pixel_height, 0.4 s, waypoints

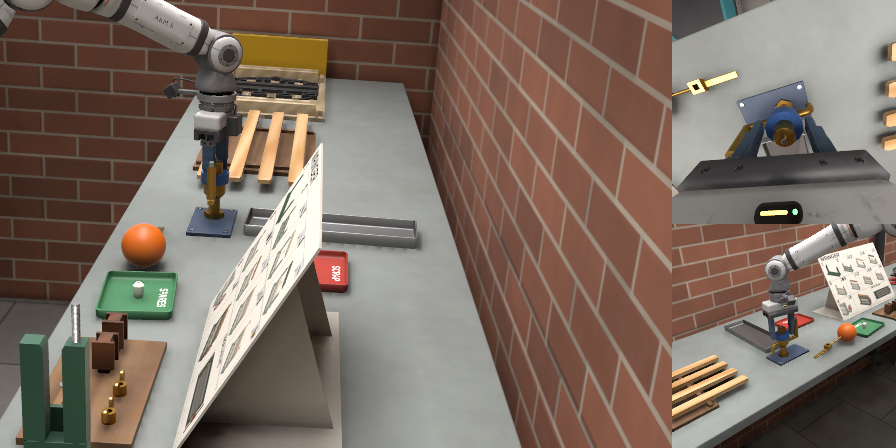R -185 543 1778, 1 100 0, 21 0 98, 59. Camera 636, 2 33 94, 100 -7 0

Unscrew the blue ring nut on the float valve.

R214172093501604500500
